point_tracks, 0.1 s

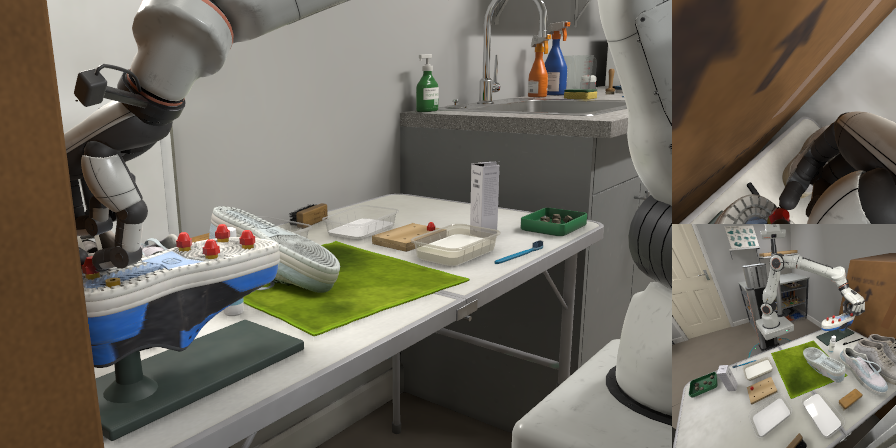R -264 49 716, 0 96 26, -89 -12 43, 3, tips 24 48 154, 26 82 156, 9 62 97, -14 58 86, -31 57 78. Base. Camera 1072, -3 -97 -24
0: (81.1, 159.3, 0.684)
1: (100.5, 269.9, 0.711)
2: (85.0, 266.8, 0.721)
3: (0.024, 0.048, 0.154)
4: (0.026, 0.082, 0.156)
5: (0.009, 0.062, 0.097)
6: (-0.014, 0.058, 0.086)
7: (-0.031, 0.057, 0.078)
base: (0.000, 0.000, 0.000)

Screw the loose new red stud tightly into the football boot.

0: (81.0, 155.3, 0.684)
1: (103.0, 265.8, 0.712)
2: (81.4, 263.7, 0.719)
3: (0.024, 0.045, 0.154)
4: (0.025, 0.086, 0.156)
5: (0.009, 0.062, 0.098)
6: (-0.014, 0.058, 0.087)
7: (-0.031, 0.057, 0.079)
